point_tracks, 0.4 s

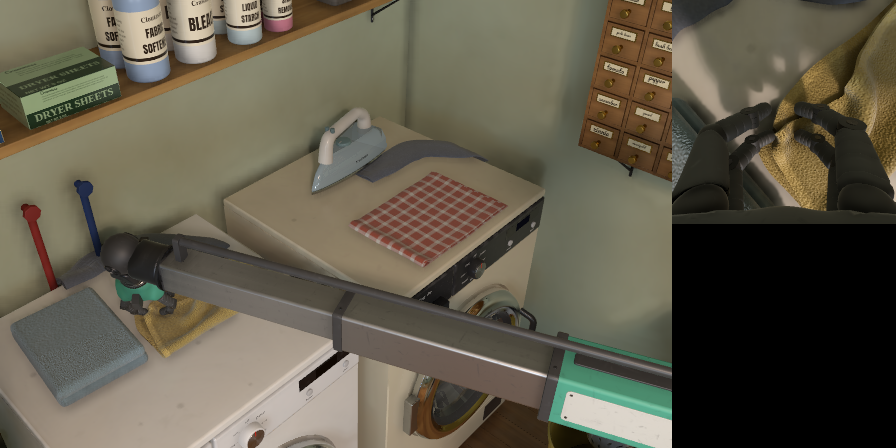R -378 164 1518, 1 45 89, 100 -2 0, 24, tips 18 -21 145, 18 19 145, -18 20 144, -18 -19 145. Camera 1062, -2 -80 -60
0: (138.6, 279.8, 1.410)
1: (142.4, 302.0, 1.518)
2: (163.7, 301.7, 1.517)
3: (0.018, -0.021, 0.145)
4: (0.018, 0.019, 0.145)
5: (-0.018, 0.020, 0.144)
6: (-0.018, -0.019, 0.145)

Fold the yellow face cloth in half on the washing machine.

0: (142.2, 279.8, 1.410)
1: (147.6, 301.9, 1.517)
2: (165.2, 301.7, 1.517)
3: (0.018, -0.016, 0.147)
4: (0.018, 0.016, 0.147)
5: (-0.018, 0.015, 0.147)
6: (-0.018, -0.015, 0.147)
